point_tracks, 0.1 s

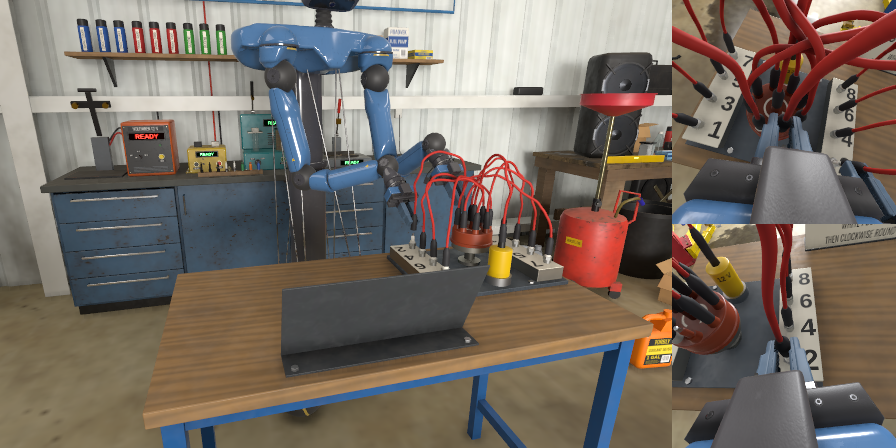R 241 -11 1298, 29 83 -48, -92 12 -36, 18. L 390 -75 1290, 27 87 -42, -93 11 -36, 18. Base. Camera 515, 0 -96 -30
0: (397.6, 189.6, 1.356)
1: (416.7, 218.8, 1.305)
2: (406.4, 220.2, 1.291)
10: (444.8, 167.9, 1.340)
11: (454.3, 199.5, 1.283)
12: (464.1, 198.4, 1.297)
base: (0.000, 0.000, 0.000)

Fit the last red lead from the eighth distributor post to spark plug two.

0: (397.3, 191.8, 1.362)
1: (413.9, 221.2, 1.306)
2: (408.3, 221.9, 1.299)
10: (444.2, 169.4, 1.343)
11: (456.2, 200.8, 1.290)
12: (461.4, 200.2, 1.297)
